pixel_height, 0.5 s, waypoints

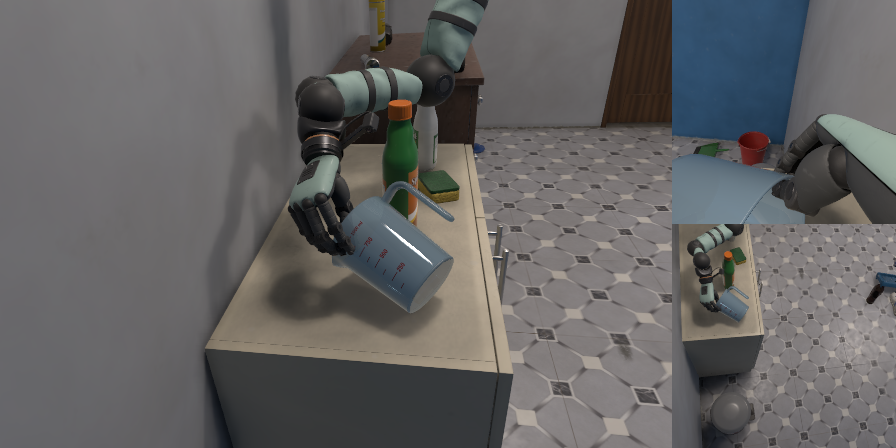R -10 369 573, 35 86 -37, -48 -17 -86, 0, tips 15 41 123, 21 53 125, 5 51 124, -11 48 121, -28 49 110. Base. Camera 477, -4 50 86, 100 7 0

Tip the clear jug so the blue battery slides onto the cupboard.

R358266074495505463500t505528486i498480490m500493497r500497499l500500500 B500500500
